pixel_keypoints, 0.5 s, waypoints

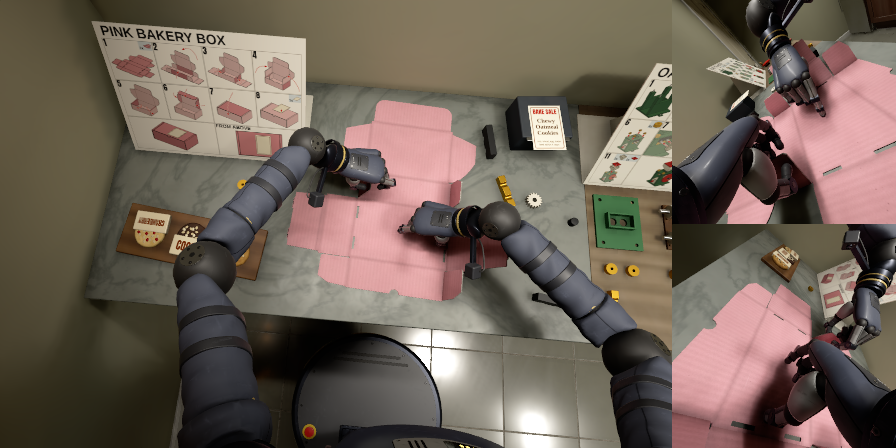R 196 29 959, -2 27 96, -95 -30 6, 53, tips 15 1 124, 15 94 126, 6 43 73, -10 40 65, -21 39 59. L 85 -84 960, 21 27 94, -98 0 21, 13, tips 17 -27 107, 17 -66 108, 6 -44 75, -10 -40 66, -21 -39 60. Base. Camera 947, 1 -26 -97

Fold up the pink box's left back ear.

R595499513594525512572515511t501511501i500489501m500500494r500500494l501501496 L548427542545455536555455539t500498500i500500500m500500500r500500500l499500499 B500500500
